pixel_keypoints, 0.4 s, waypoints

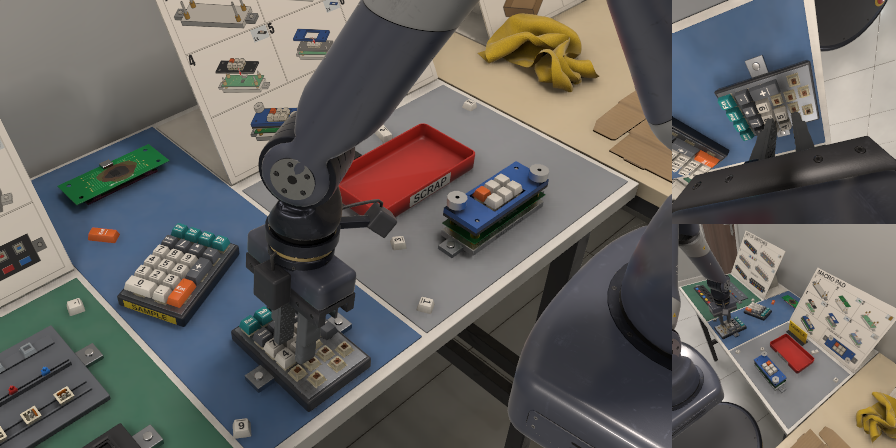R -43 121 815, -8 80 59, 67 48 -56, 24. Base. Camera 1477, 0 -75 -66

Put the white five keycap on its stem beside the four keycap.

R461540485450651494480690490 B500500500
